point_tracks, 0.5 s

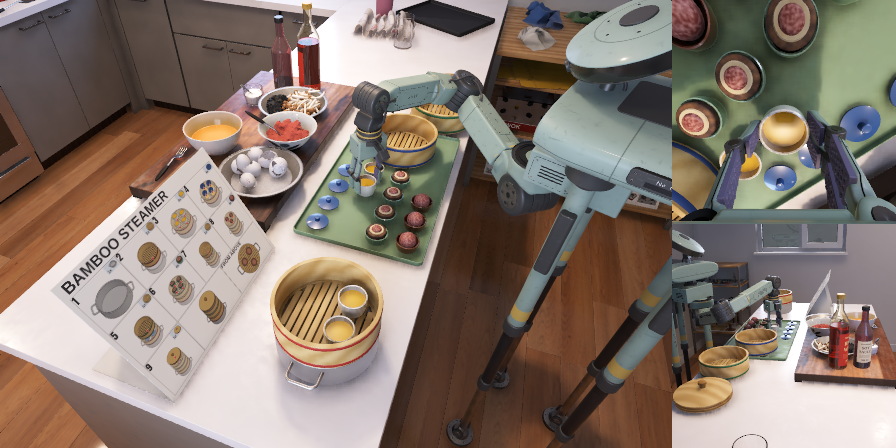R 83 -119 1234, 0 73 68, -88 32 -34, 56. Base. Camera 809, 0 -73 -68
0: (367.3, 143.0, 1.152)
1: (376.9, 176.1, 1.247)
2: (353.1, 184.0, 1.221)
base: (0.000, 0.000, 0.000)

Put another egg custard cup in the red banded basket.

0: (367.3, 139.4, 1.141)
1: (376.0, 173.4, 1.235)
2: (353.8, 180.6, 1.211)
